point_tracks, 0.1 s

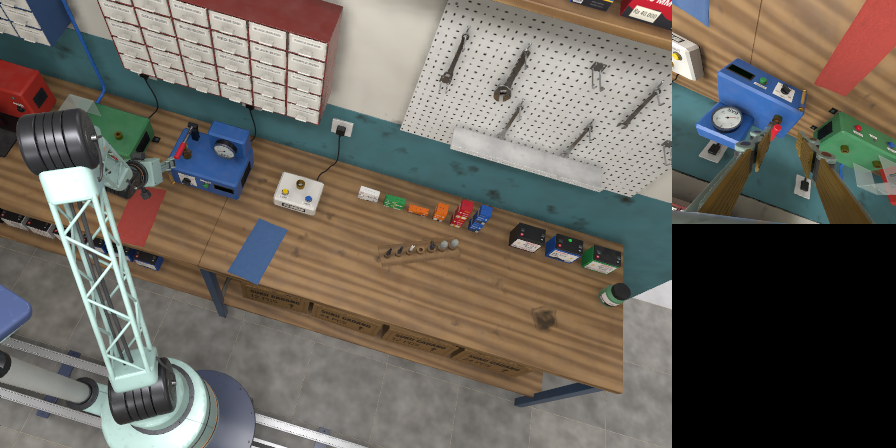R -622 -220 1739, 2 -28 96, -100 4 3, 50. Camera 1818, 11 -43 -90
0: (148.1, 167.4, 1.624)
1: (170.8, 161.2, 1.737)
2: (151.6, 162.1, 1.740)

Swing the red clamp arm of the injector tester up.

0: (152.5, 166.9, 1.655)
1: (176.7, 160.2, 1.765)
2: (158.1, 157.0, 1.767)
